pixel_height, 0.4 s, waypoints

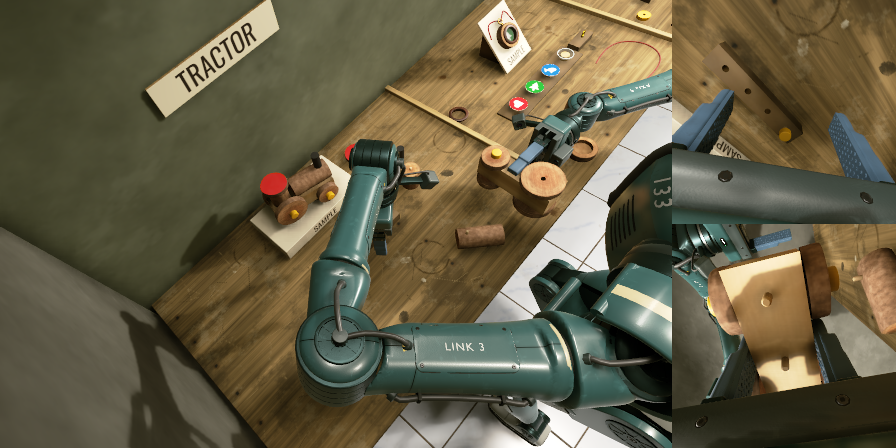R 227 687 458, -75 1 -67, 1 100 0, 47. L -21 710 385, 0 100 0, -11 0 -99, 88. Base. Camera 827, -14 86 49, 99 16 0

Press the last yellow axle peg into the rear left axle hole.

R512176140500500500490 L346243075500487501500 B500500500
